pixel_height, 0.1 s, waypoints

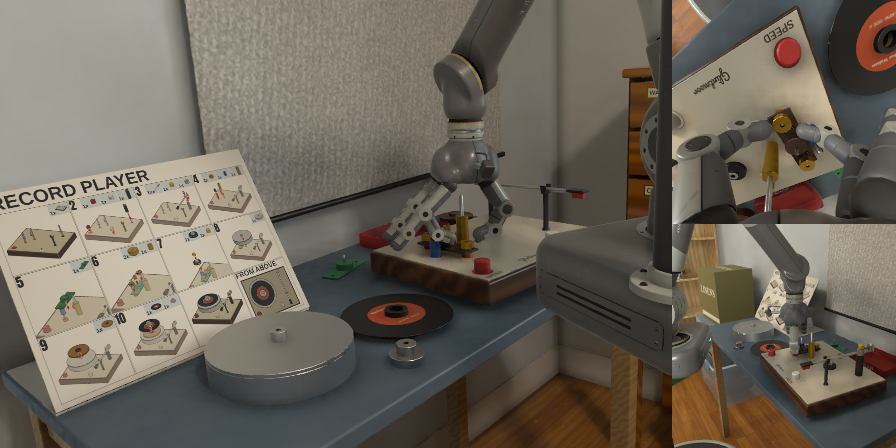R 196 311 1061, -4 100 -1, -99 -4 -14, 30, tips 0 -27 158, 30 125 157, 0 26 160, -30 125 157. Base. Camera 390, -2 24 97, 100 9 0

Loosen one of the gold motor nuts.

R464243072500502500488t500506500i500500500m500495500r500500500 B500500500
